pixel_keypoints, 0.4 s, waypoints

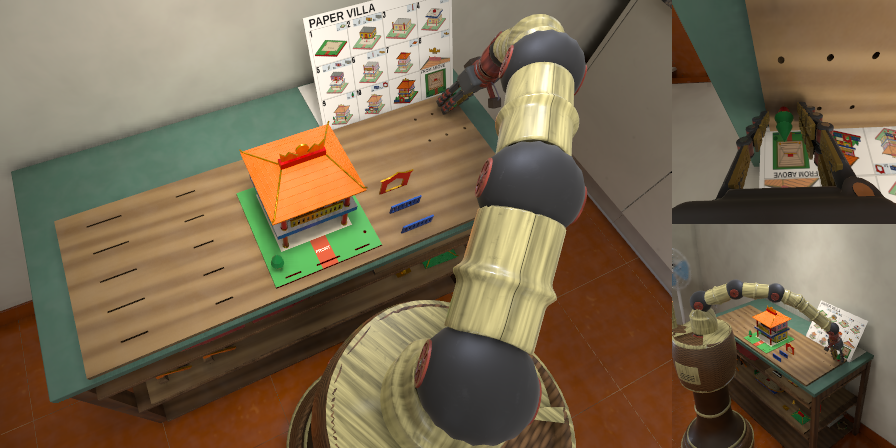R 331 -345 1275, -20 16 97, -90 35 -25, 49. Base. Camera 984, 6 -47 -88

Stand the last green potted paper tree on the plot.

R637287498623313496609320501 B500500500
